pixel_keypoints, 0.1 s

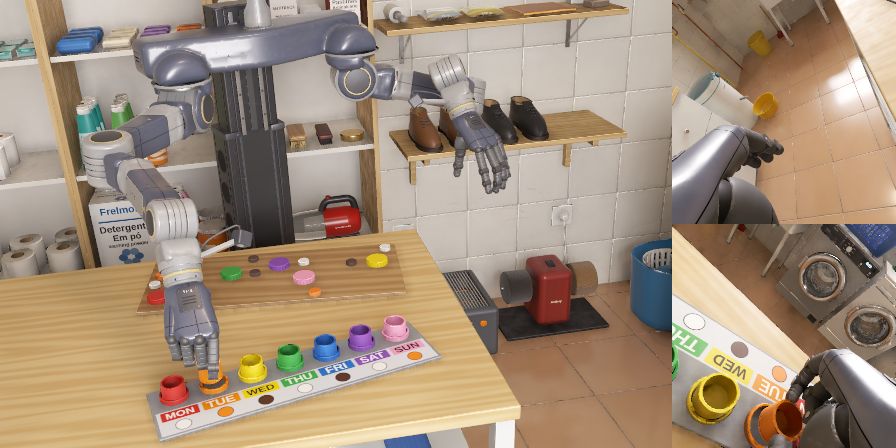R -192 223 1149, 7 91 41, 29 37 -88, 19, tips 17 23 107, 17 69 108, 6 45 62, -10 42 56, -22 42 51. L 292 -94 1596, 7 91 41, -46 -33 82, 96, tips 15 12 123, 21 -106 124, 4 -106 125, -13 -107 122, -28 -104 102. Base. Camera 691, -7 -91 -40

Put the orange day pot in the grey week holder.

R363613501374709494375721506t500504498i501493497m500500500r500500500l501499501 L636351500
